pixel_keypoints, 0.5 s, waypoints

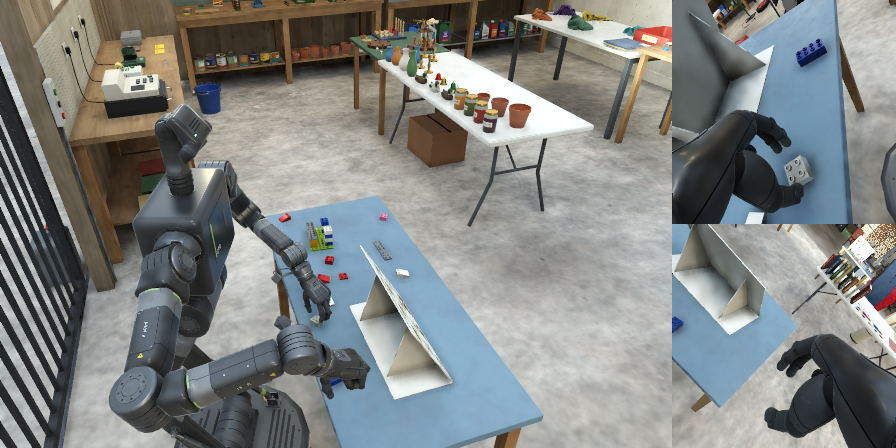R 15 350 1078, 3 83 56, 84 -32 44, 48, tips 14 15 124, 24 78 125, 6 78 125, -10 40 66, -22 39 60. L -69 309 1716, 3 83 56, -74 -36 57, 47, tips 15 -16 124, 24 -78 125, 6 -78 125, -10 -40 66, -22 -39 59. Base. Camera 1260, -3 -83 -56

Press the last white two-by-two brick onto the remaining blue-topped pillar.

R505683500492752499520728501t500500500i500499500m500500500r500500500l500500500 L478596506474630504486641507t500495500i500505500m500505500r500500500l501500499 B500500500
